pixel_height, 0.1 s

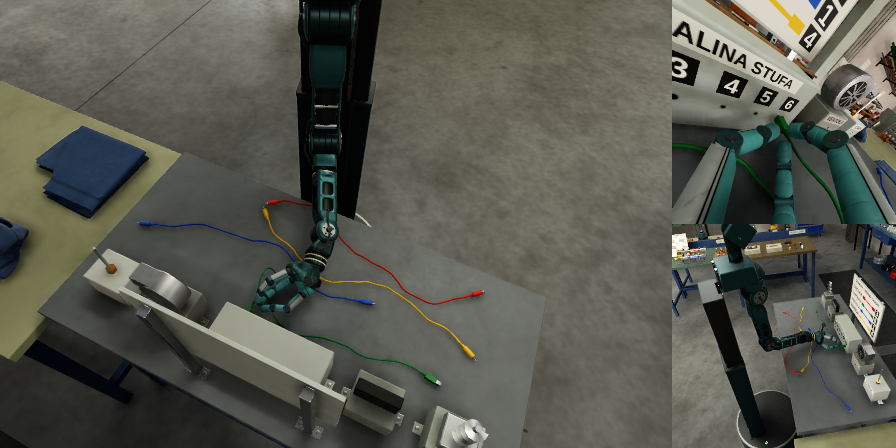R -137 978 405, -83 14 -55, -56 -8 82, 13, tips 0 -15 152, 13 7 153, -13 8 152. Base. Camera 1032, 4 83 55, 100 -5 0

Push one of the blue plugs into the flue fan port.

R262295070498502499509t500496500i503503499m496502500 B500500500
